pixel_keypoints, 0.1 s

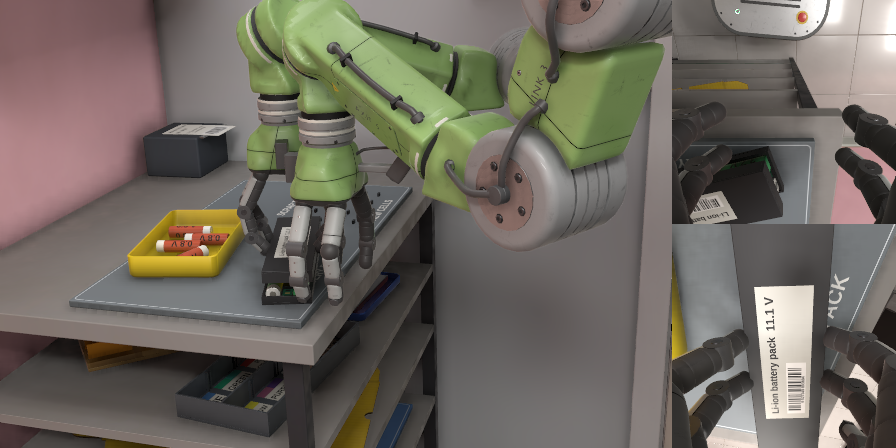R -55 18 1105, 5 95 32, 100 -4 -5, 51, tips 18 -32 146, 18 35 146, -18 35 146, -18 -32 146. L -1 54 981, 5 94 32, -34 32 -88, 84, tips 19 50 147, 18 -50 146, -18 -49 147, -18 50 147. Base. Camera 425, -5 -95 -32

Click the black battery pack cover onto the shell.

R449391504433532504477529504t500543479i500440464m500442467r500556466 L492415500481599498515545502t500501500i500499500m500500500r500500500 B500500500
